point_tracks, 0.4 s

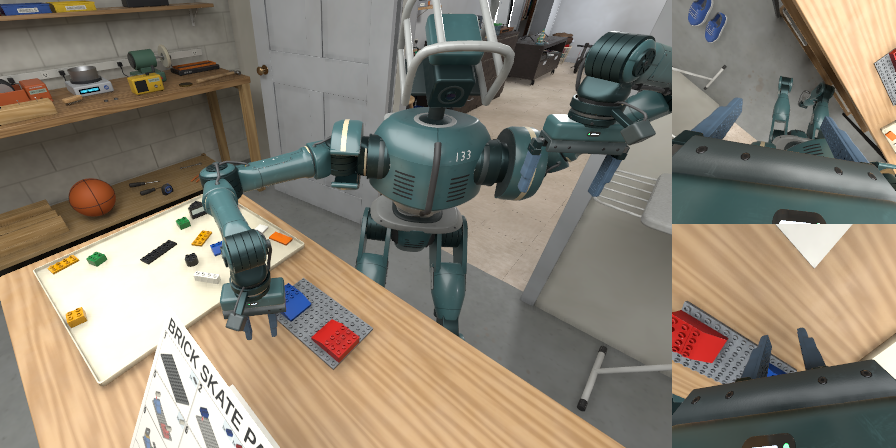R -150 214 667, 0 82 58, -99 9 -12, 38. L 399 -67 594, 0 80 60, -99 -7 10, 110. Base. Camera 626, 0 -80 -60
0: (251.5, 287.6, 0.597)
1: (274.9, 327.9, 0.670)
2: (245.7, 331.7, 0.663)
10: (589.1, 118.9, 0.522)
11: (520.3, 183.1, 0.601)
12: (597.6, 187.5, 0.587)
base: (0.000, 0.000, 0.000)

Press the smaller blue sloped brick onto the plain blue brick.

0: (251.2, 287.8, 0.597)
1: (274.7, 328.0, 0.670)
2: (245.4, 331.8, 0.663)
10: (588.6, 118.9, 0.522)
11: (519.9, 183.1, 0.601)
12: (597.3, 187.5, 0.587)
base: (0.044, 0.042, -0.120)
